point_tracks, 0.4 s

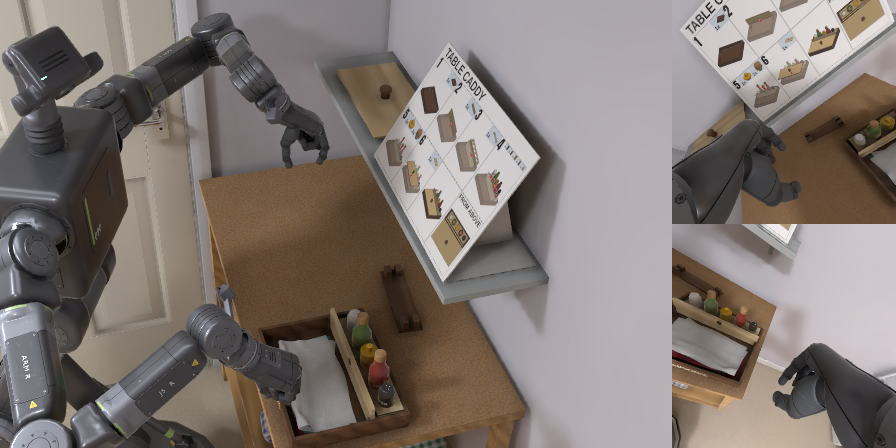R -105 294 1543, -8 71 70, 99 -2 13, 3, tips 15 34 124, 16 60 125, 7 44 74, -10 40 66, -21 39 60. L -65 -132 1839, -5 79 61, -96 13 -24, 32, tips 15 -14 125, 15 -79 126, 6 -44 74, -10 -40 66, -22 -39 60. Base. Camera 1468, 2 -77 -64
0: (277.4, 348.9, 1.459)
1: (268.9, 390.9, 1.541)
2: (281.8, 390.3, 1.544)
3: (0.015, 0.034, 0.124)
4: (0.016, 0.060, 0.125)
5: (0.007, 0.044, 0.074)
6: (-0.010, 0.040, 0.066)
7: (-0.021, 0.039, 0.060)
10: (305.3, 109.9, 1.765)
11: (291.6, 161.1, 1.832)
12: (315.9, 158.3, 1.845)
13: (0.015, -0.014, 0.125)
14: (0.015, -0.079, 0.126)
15: (0.006, -0.044, 0.074)
16: (-0.010, -0.040, 0.066)
17: (-0.022, -0.039, 0.060)
base: (0.000, 0.000, 0.000)

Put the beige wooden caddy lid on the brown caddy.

0: (277.4, 348.9, 1.459)
1: (268.7, 390.9, 1.541)
2: (281.9, 390.3, 1.544)
4: (0.015, 0.060, 0.126)
7: (-0.021, 0.039, 0.059)
10: (317.8, 78.5, 1.821)
11: (305.5, 130.2, 1.887)
12: (327.9, 125.4, 1.904)
13: (0.015, -0.015, 0.125)
14: (0.015, -0.079, 0.125)
17: (-0.021, -0.039, 0.060)
